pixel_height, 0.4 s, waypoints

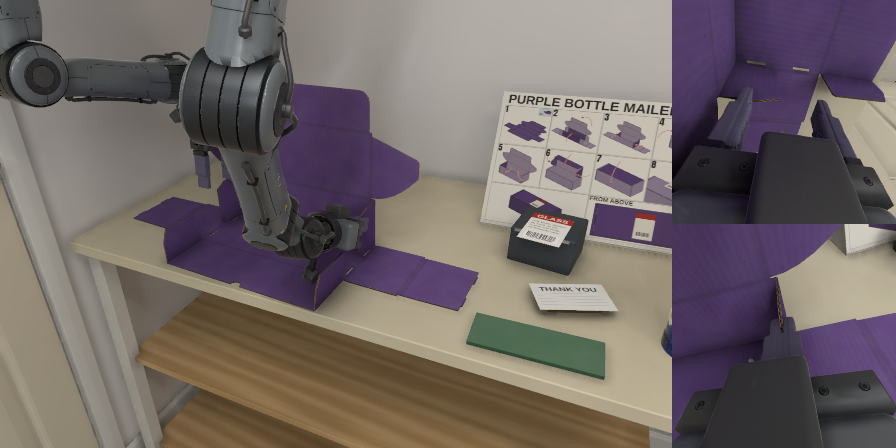R 33 486 900, 52 32 79, 84 0 -54, 2. L -280 446 1063, -5 99 -9, -49 -11 -86, 67. Base. Camera 567, -2 47 88, 100 3 0

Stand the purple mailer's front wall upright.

R358228074496500503530 L215180115498499501501 B500500500
